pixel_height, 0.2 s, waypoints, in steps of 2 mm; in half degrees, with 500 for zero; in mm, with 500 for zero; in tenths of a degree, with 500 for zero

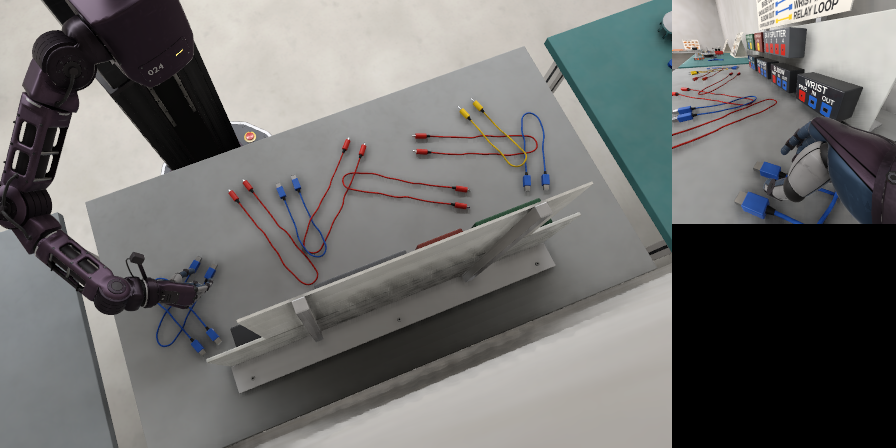R -338 1166 241, 28 78 57, 90 0 -44, 22, tips 13 15 104, 12 64 105, 5 36 62, -8 34 56, -18 33 50. Base. Camera 2058, -2 95 30, 100 2 0

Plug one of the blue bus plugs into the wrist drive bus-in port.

R207274433500497500492t500505500i500494500m500500500r500500501l501500500 B500501500
